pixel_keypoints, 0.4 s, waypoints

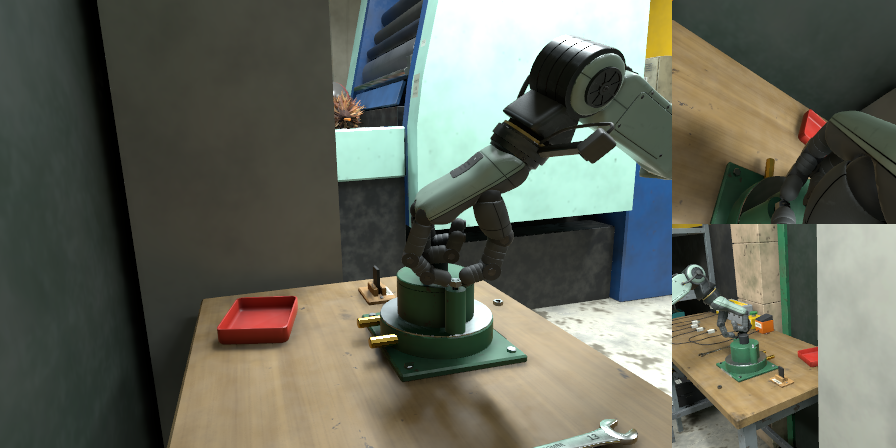R 141 73 544, 7 95 31, -99 3 13, 0, tips 22 42 129, 24 69 130, 8 53 86, -14 48 77. Camera 1110, -5 -98 -21

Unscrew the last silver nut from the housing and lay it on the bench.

R621445500620588507609592491t501505498i501497499m500500495r500501495
